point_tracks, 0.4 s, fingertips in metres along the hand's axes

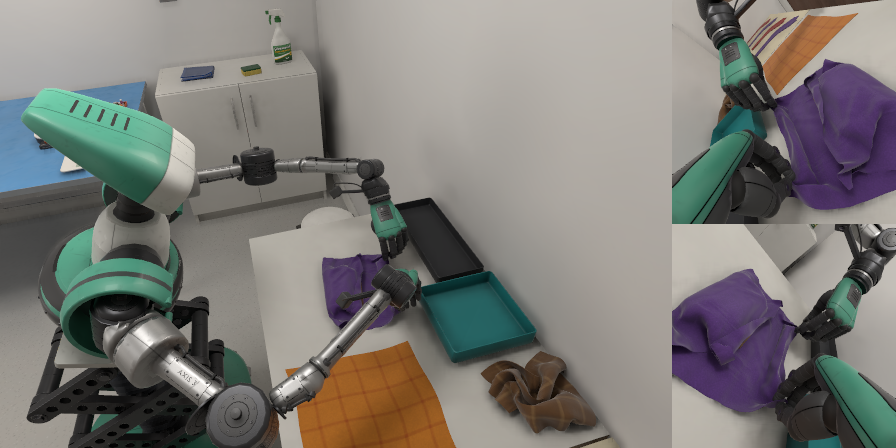R 149 188 971, 33 72 61, -4 -64 77, 0, tips 15 48 121, 22 59 126, 4 52 124, -13 50 122, -27 53 109. L 130 76 1113, 17 76 62, -23 -58 78, 0, tips 15 -49 120, 22 -57 126, 4 -52 123, -13 -51 122, -27 -52 110. Base. Camera 802, -5 -78 -63
0: (387.4, 271.7, 0.898)
1: (401.4, 309.6, 0.964)
2: (400.0, 302.7, 0.979)
3 thumb: (0.015, 0.048, 0.121)
4 index: (0.022, 0.059, 0.126)
5 middle: (0.004, 0.052, 0.124)
6 ring: (-0.013, 0.050, 0.122)
7 little: (-0.027, 0.053, 0.109)
10: (380.2, 216.5, 1.039)
11: (384.0, 249.7, 1.121)
12: (386.5, 254.6, 1.106)
13 thumb: (0.015, -0.049, 0.120)
14 index: (0.022, -0.057, 0.126)
15 middle: (0.004, -0.052, 0.123)
16 ring: (-0.013, -0.051, 0.122)
17 little: (-0.027, -0.052, 0.110)
base: (0.000, 0.000, 0.000)

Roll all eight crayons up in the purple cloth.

0: (385.2, 278.8, 0.910)
1: (404.3, 313.9, 0.975)
2: (402.9, 306.9, 0.990)
3 thumb: (0.016, 0.051, 0.120)
4 index: (0.021, 0.050, 0.123)
5 middle: (0.004, 0.053, 0.124)
10: (380.2, 221.9, 1.049)
11: (386.4, 254.0, 1.131)
12: (388.8, 258.8, 1.116)
13 thumb: (0.018, -0.064, 0.112)
14 index: (0.020, -0.041, 0.119)
15 middle: (0.004, -0.048, 0.122)
